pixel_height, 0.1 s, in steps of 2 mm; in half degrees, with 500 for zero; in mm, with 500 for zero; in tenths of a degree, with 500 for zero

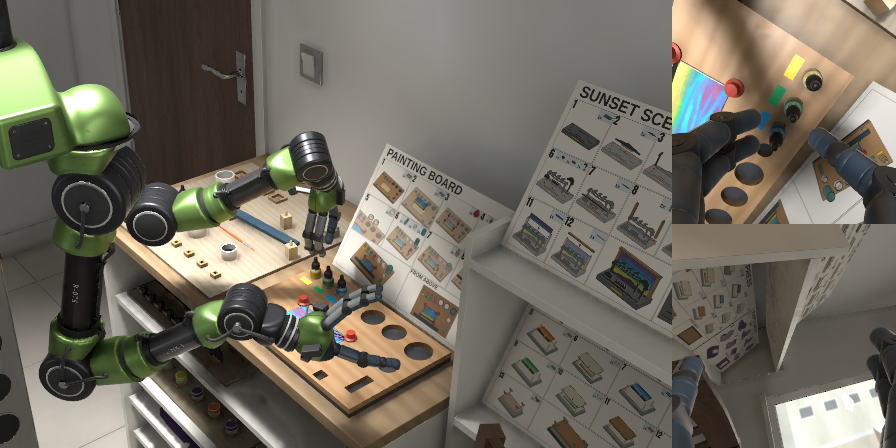R 90 912 1200, 96 -24 -11, -24 -97 2, 126, tips 0 -75 146, 12 74 147, -12 74 147. L -13 1000 1607, -3 100 -5, 43 6 90, 37, tips 0 28 145, 12 -26 147, -12 -26 146. Base. Camera 1952, 1 51 86, 100 -1 0

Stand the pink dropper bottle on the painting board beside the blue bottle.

R382328520500500500500t500500500i500500500m500500500 L295223487500503499501t500500500i500500500m500499500 B500500500
